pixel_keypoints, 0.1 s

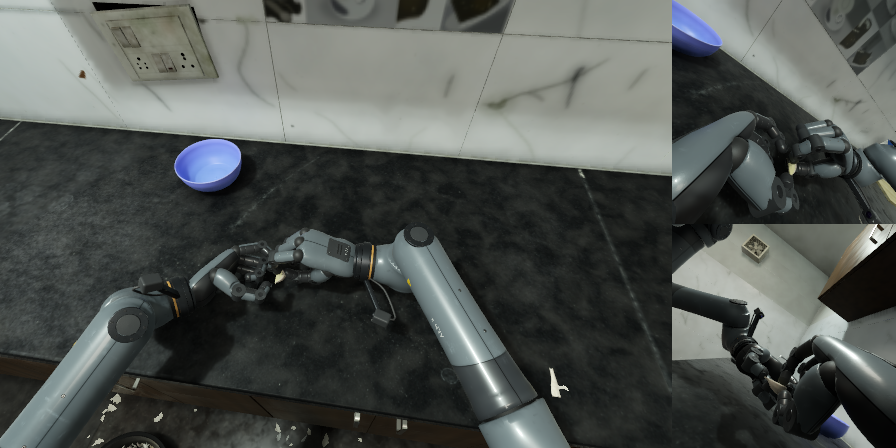R -101 80 587, -81 30 51, -58 -60 -56, 0, tips 17 33 107, 25 55 109, 6 44 68, -13 42 60. L -106 91 582, 97 22 10, -8 69 -72, 15, tips 17 -24 108, 26 -68 109, 6 -44 75, -13 -40 67. Camera 584, -1 -60 -80

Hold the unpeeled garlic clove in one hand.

R496540500445570497439563502t501502500i500497498m500500500r500500500 L370556501436591498441564504t500500500i500500500m500500500r500500500
